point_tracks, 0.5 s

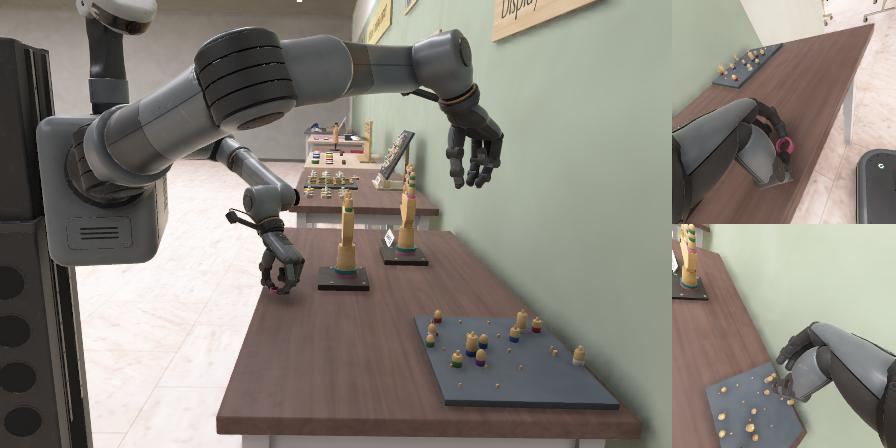R 232 -80 859, -3 97 24, 81 -12 58, 22, tips 17 27 123, 25 66 125, 6 66 124, -13 40 67. L -132 153 1086, -15 99 6, -81 -16 57, 9, tips 16 -28 107, 25 -62 109, 6 -44 68, -13 -40 60. Base. Camera 1156, 3 -97 -23
0: (473.4, 108.0, 0.830)
1: (458.6, 178.6, 0.846)
2: (474.3, 177.1, 0.871)
3: (0.017, 0.027, 0.123)
4: (0.025, 0.066, 0.125)
5: (0.006, 0.066, 0.124)
6: (-0.013, 0.040, 0.067)
10: (283.8, 238.7, 1.079)
11: (271.3, 290.0, 1.094)
12: (280.9, 293.1, 1.078)
13: (0.016, -0.028, 0.107)
14: (0.025, -0.062, 0.109)
15: (0.006, -0.044, 0.068)
16: (-0.013, -0.040, 0.060)
base: (0.000, 0.000, 0.000)

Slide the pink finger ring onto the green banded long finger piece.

0: (473.3, 108.0, 0.830)
1: (458.5, 178.5, 0.846)
2: (474.2, 177.0, 0.871)
3: (0.017, 0.026, 0.123)
5: (0.006, 0.065, 0.124)
6: (-0.013, 0.040, 0.066)
10: (295.7, 195.8, 1.077)
11: (286.4, 249.0, 1.085)
12: (294.5, 250.1, 1.078)
13: (0.018, -0.033, 0.106)
14: (0.025, -0.056, 0.106)
15: (0.006, -0.045, 0.064)
16: (-0.013, -0.041, 0.057)
